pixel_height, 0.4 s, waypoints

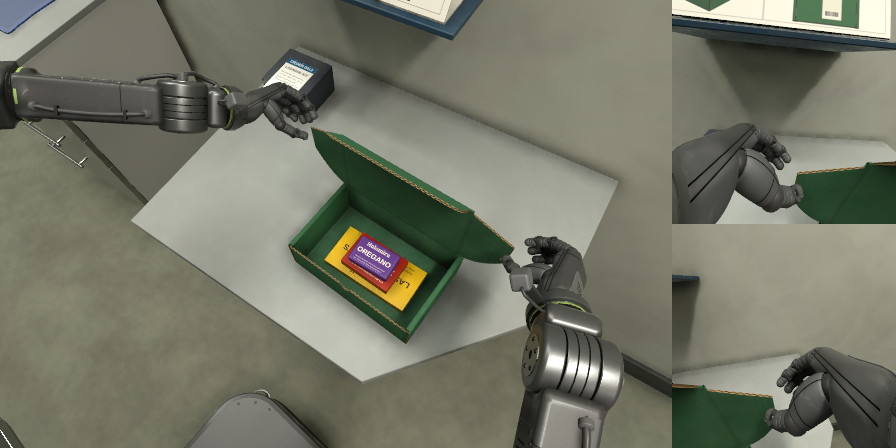R 205 548 229, -34 70 63, 88 0 48, 28, tips 13 19 104, 17 59 106, 3 60 105, -10 60 102, -23 62 91. L -96 549 475, 68 70 -20, -29 0 -96, 28, tips 13 -19 104, 18 -59 105, 3 -59 105, -11 -60 102, -23 -62 91. Base. Camera 751, -7 89 46, 100 8 0

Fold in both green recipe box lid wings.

R494235202500499500489t500506500i500492500m500495500r500495500l500494500 L322134201500500500490t500496500i500504500m500507499r500505500l500507500 B500500500
